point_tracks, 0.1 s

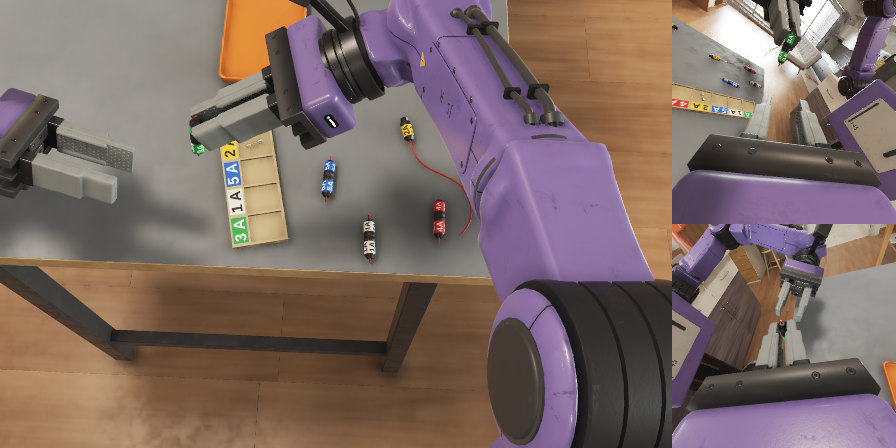R -109 -86 640, -90 34 26, -18 -85 49, 11. L -210 -49 687, 96 29 4, -18 68 -71, 36. Camera 769, 0 -36 -93
0: (333.7, 69.4, 0.609)
1: (211.8, 138.3, 0.633)
2: (208.3, 110.4, 0.648)
10: (-12.6, 132.7, 0.683)
11: (99.6, 189.7, 0.667)
12: (123.2, 152.3, 0.707)

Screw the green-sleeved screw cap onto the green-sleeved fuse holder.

0: (367.3, 54.2, 0.605)
1: (256.0, 117.7, 0.659)
2: (248.0, 96.8, 0.658)
10: (22.2, 183.0, 0.676)
11: (153.4, 207.0, 0.676)
12: (157.6, 167.7, 0.715)
